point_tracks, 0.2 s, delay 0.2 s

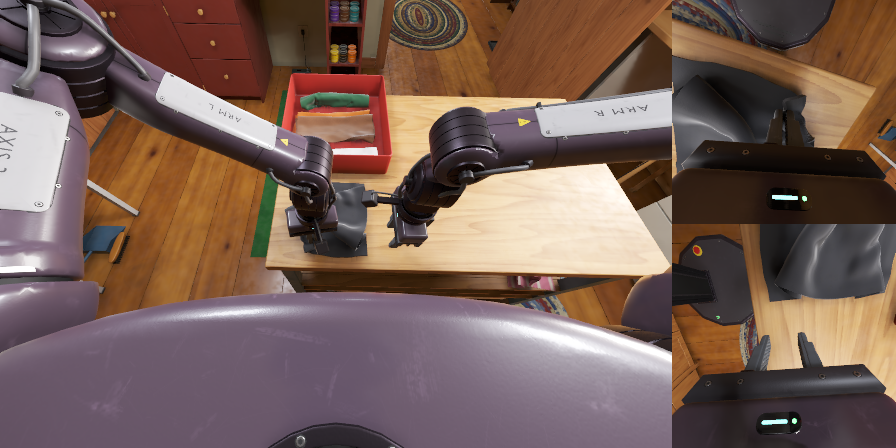R 133 23 558, -8 40 91, 0 -91 41, 39. L -61 38 636, -7 46 88, -98 13 -14, 4. Base. Head 0 63. Camera 603, 1 -46 -89
0: (411.5, 209.4, 0.448)
1: (393.5, 245.1, 0.546)
2: (391.1, 221.5, 0.569)
10: (311.2, 214.8, 0.530)
11: (307.5, 237.9, 0.634)
12: (316.6, 236.7, 0.638)
base: (0.000, 0.000, 0.000)
head: (-0.001, 1.100)

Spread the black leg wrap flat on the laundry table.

0: (411.4, 209.4, 0.448)
1: (393.4, 245.1, 0.546)
2: (391.0, 221.4, 0.569)
10: (310.4, 214.5, 0.528)
11: (306.9, 237.7, 0.633)
12: (316.2, 236.4, 0.636)
head: (0.000, 1.099)
